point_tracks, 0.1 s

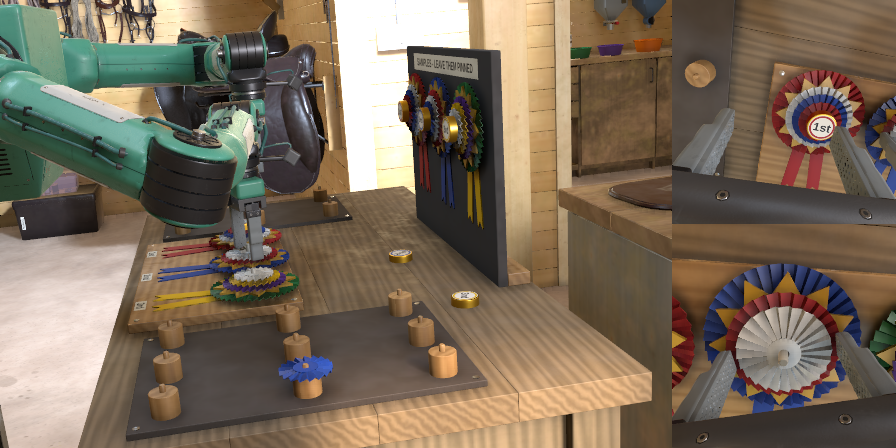R -148 38 1343, 9 97 24, 40 19 -90, 84. L -153 -117 1518, 8 97 24, 16 23 -96, 80. Base. Camera 1281, -8 -97 -24
0: (239.1, 175.8, 1.314)
1: (238.3, 239.1, 1.390)
2: (256.8, 252.2, 1.297)
10: (248.3, 98.4, 1.489)
11: (256.9, 165.7, 1.470)
12: (253.5, 157.6, 1.566)
base: (0.000, 0.000, 0.000)

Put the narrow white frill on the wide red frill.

0: (239.0, 175.6, 1.314)
1: (237.9, 238.6, 1.393)
2: (257.3, 252.5, 1.294)
